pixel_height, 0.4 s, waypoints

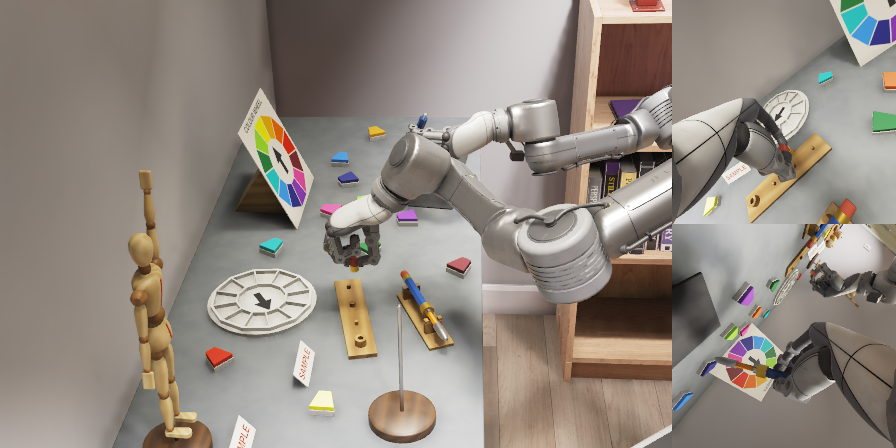R 108 880 1740, -83 6 55, -55 8 -83, 7, tips 17 38 134, 26 61 136, 6 60 135, -12 57 130. L -21 947 1409, -1 100 -1, 100 1 -9, 1, tips 18 -38 122, 19 -63 124, 7 -48 70, -11 -45 62. Base. Camera 1025, -3 52 85, 100 5 0

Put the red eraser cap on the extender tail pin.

R416137145500500500493t493522492i496482492m500494497r501498499 L370192157500555500499t501494498i501505498m500500500r500500501 B500500500
